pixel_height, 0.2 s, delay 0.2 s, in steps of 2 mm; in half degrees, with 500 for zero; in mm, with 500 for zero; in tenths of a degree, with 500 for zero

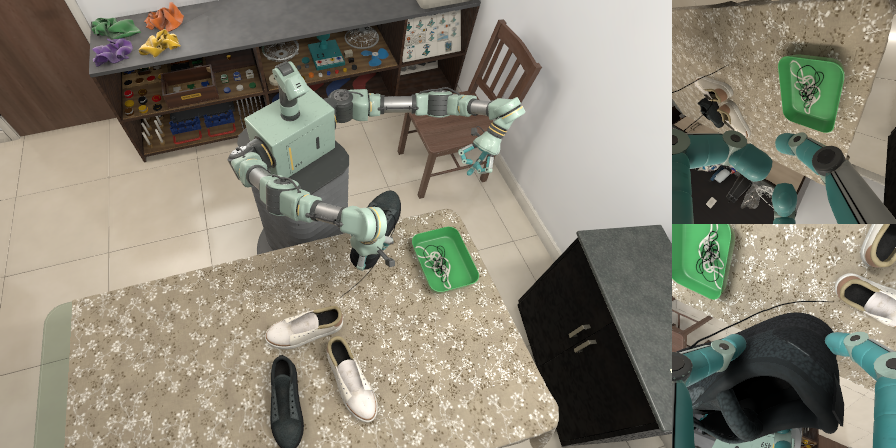R 77 1122 596, 5 97 22, -98 9 -16, 87, tips 0 -46 146, 42 24 146, -53 29 146. L 458 1207 951, -41 81 -41, 57 58 58, 9, tips 0 0 146, 16 -10 109, -17 -9 108. Base. Camera 1564, -1 85 52, 100 1 0

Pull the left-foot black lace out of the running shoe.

R370246232500495498485t499524495i475487494m538476491 L475162169502499492501t500500500i500500500m500500500 B500500500
